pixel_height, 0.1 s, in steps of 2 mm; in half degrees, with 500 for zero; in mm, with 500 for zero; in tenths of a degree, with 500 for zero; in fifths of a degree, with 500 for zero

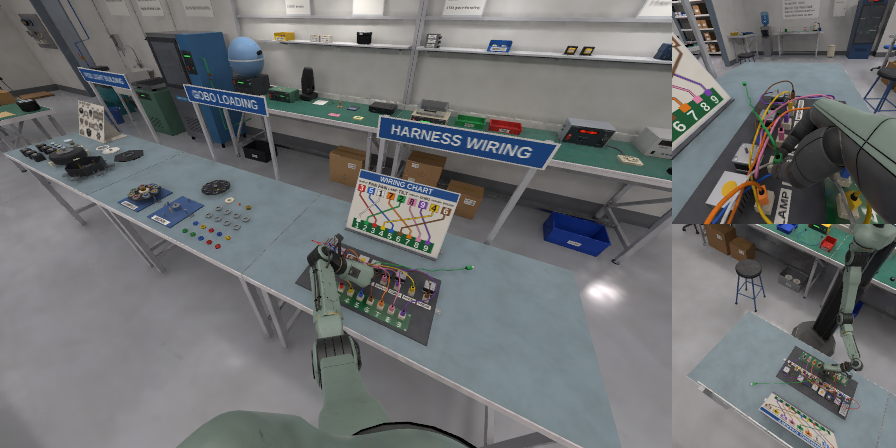R 132 805 592, 33 80 50, 84 -1 -54, 3, tips 19 40 149, 21 69 151, 9 54 76, -14 52 68. Base. Head 46 42. Camera 1660, 0 67 74, 100 0 0

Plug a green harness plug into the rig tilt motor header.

R365272428500500500497t502511497i501489497m500499499r500500500 B500500500 E499500
